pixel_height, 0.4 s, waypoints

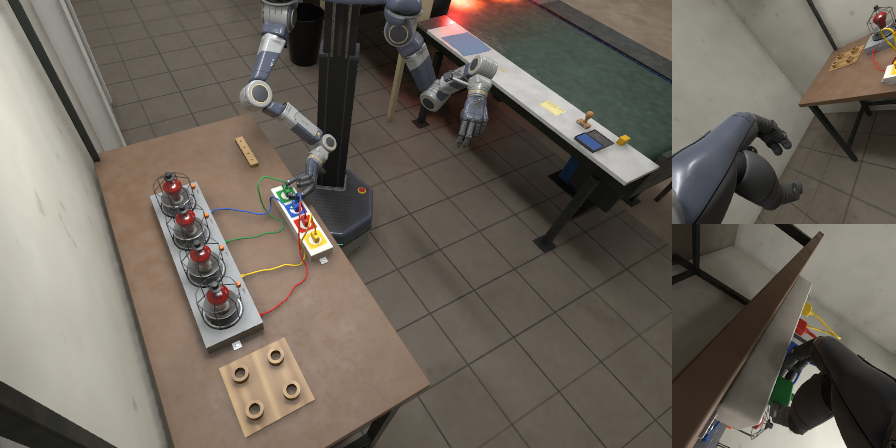R -98 1057 984, -86 13 -49, 50 0 -87, 33, tips 11 21 124, 23 69 125, 6 70 125, -10 42 56, -22 42 51. L 455 841 1034, -8 94 -33, 21 34 92, 42, tips 15 -18 125, 24 -75 125, 6 -75 125, -10 -40 66, -21 -39 60. Base. Camera 1117, 5 78 62, 100 -6 0

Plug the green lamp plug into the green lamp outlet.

R288187076500500500509t503496500i501505500m500504500r500499504l500499503 L460140277500500500500t500500500i500500500m500500500r500500500l500500500 B500500500
